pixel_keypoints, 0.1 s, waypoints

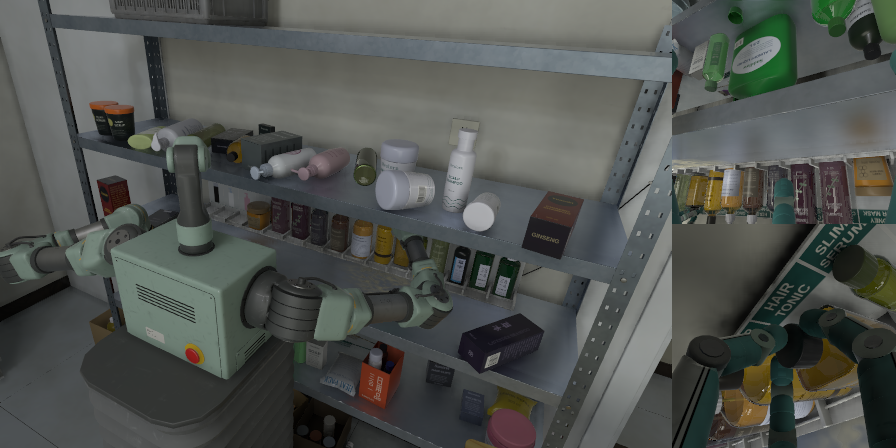R 250 12 1423, 18 1 98, -15 99 2, 19, tips 0 -6 146, 20 9 150, -22 11 150. L -510 137 1343, 38 65 66, -87 0 50, 142, tips 0 82 147, 71 -41 147, -71 -41 147. Base. Camera 1766, 5 -90 -44

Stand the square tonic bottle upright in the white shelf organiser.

R570501508571496507570507507t500500500i485496495m514496495 L322527500330559500363562500 B500500500
